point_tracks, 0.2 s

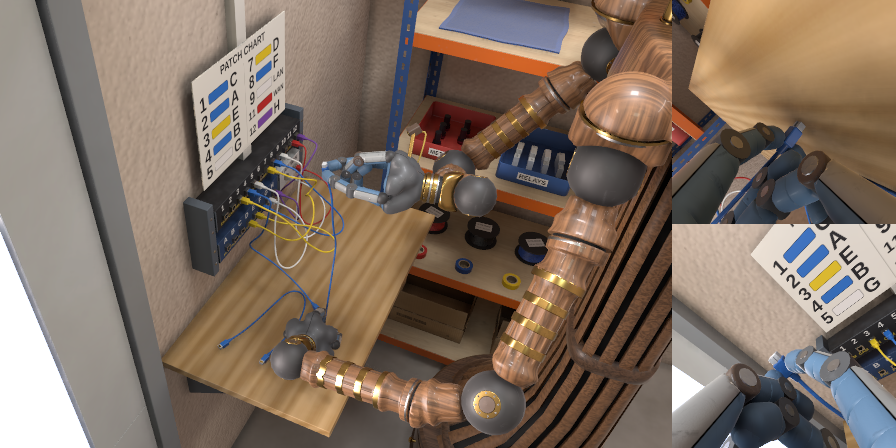R -5 -105 1230, -97 -18 14, -4 75 66, 0, tips 0 21 147, 14 1 181, 0 -24 104, -14 1 181. L -34 263 1542, 21 -5 98, -16 98 9, 0, tips 0 -33 116, 13 0 181, -1 8 149, -12 0 180. Base. Camera 1254, 5 -75 -66
0: (391.7, 180.7, 1.214)
1: (332.6, 166.4, 1.224)
2: (332.2, 174.5, 1.237)
3: (0.000, 0.021, 0.147)
4: (0.014, 0.001, 0.181)
5: (0.000, -0.024, 0.104)
6: (-0.014, 0.001, 0.181)
10: (309.3, 339.5, 1.425)
11: (320.8, 331.9, 1.543)
12: (322.1, 324.1, 1.541)
13: (0.000, -0.033, 0.116)
14: (0.013, 0.000, 0.181)
15: (-0.001, 0.008, 0.149)
16: (-0.012, 0.000, 0.180)
base: (0.000, 0.000, 0.000)

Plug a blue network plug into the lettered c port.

0: (393.9, 183.7, 1.222)
1: (335.2, 169.7, 1.232)
2: (334.8, 177.7, 1.246)
3: (0.000, 0.026, 0.141)
4: (0.003, 0.000, 0.175)
5: (0.000, -0.026, 0.111)
6: (0.000, 0.001, 0.174)
10: (309.2, 339.6, 1.426)
11: (320.7, 332.1, 1.544)
12: (322.0, 324.3, 1.542)
13: (0.000, -0.034, 0.121)
14: (-0.001, 0.003, 0.174)
15: (0.000, 0.017, 0.140)
16: (0.000, 0.002, 0.174)
